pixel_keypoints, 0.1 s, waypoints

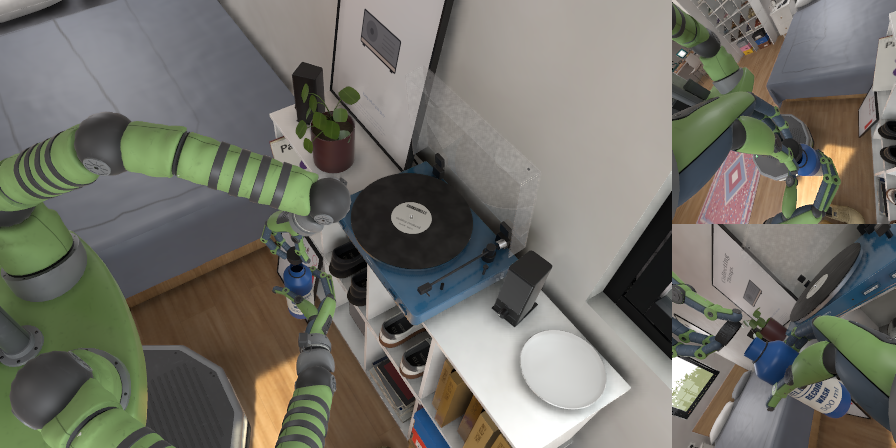R -98 131 1239, -62 -55 56, 78 -51 37, 63, tips 14 2 147, 23 80 144, 5 81 145. L -84 62 1151, 9 63 77, 90 28 -33, 32, tips 15 -18 147, 24 -66 143, 5 -65 144. Camera 1158, -3 -61 -79

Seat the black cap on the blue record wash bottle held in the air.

R488636499444597502469572497t502524502i498478495m500488497 L448489504466549505450541501t505462497i496525490m500513494
